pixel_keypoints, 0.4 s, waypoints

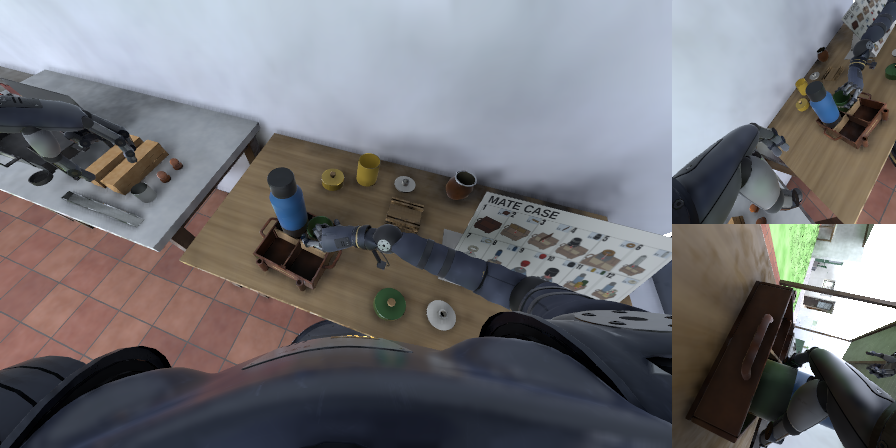R -44 20 693, -45 -40 80, -85 46 -25, 96, tips 15 -9 124, 24 102 125, 6 102 125, -10 40 66, -21 39 60. L -422 -111 415, 1 50 87, -71 61 -35, 56, tips 15 -11 125, 24 -82 125, 6 -82 125, -10 -40 66, -21 -40 59. Base. Head -5 60. Camera 704, 0 -50 -87

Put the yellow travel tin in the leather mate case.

R508525411506486429472507428t500500501i500501500m500501500r500500500l500500500 L196315500248427498295393502t501500500i500500500m500500500l500500500 B500500500
